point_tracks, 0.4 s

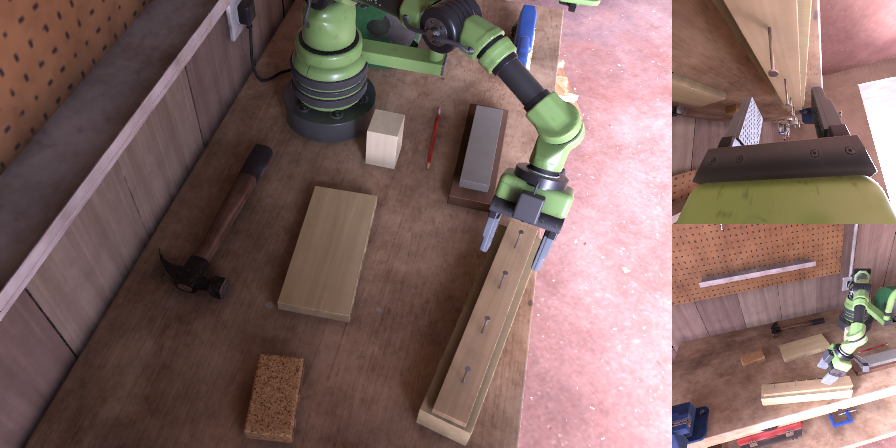R 247 35 843, -23 90 38, 89 35 -28, 62. Camera 796, 0 -62 -78
0: (542.8, 168.1, 0.798)
1: (483.4, 237.7, 0.855)
2: (540.9, 259.0, 0.831)

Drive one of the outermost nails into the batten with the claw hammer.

0: (471.7, 140.1, 0.762)
1: (425.8, 215.5, 0.833)
2: (485.4, 229.9, 0.810)
